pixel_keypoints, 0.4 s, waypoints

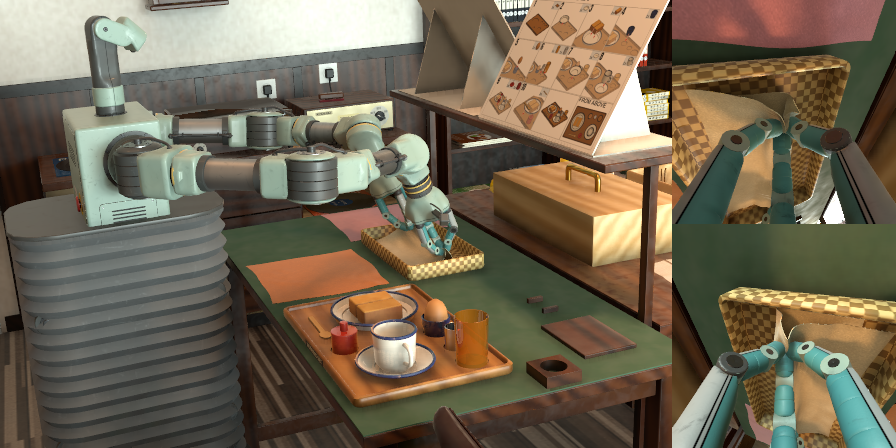R 228 48 1982, 37 79 50, -92 24 30, 0, tips 0 -7 148, 6 6 148, -4 3 147. L 168 -2 2153, 44 85 28, 59 -51 63, 0, tips 0 8 148, 5 -6 148, -5 -6 148. Base. Camera 702, -6 -95 -30

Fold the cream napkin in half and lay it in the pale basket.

R590470502615532502603537503t500515492i481487487m517490488 L551435502577495504570505501t500484491i481514486m517513488 B500500500
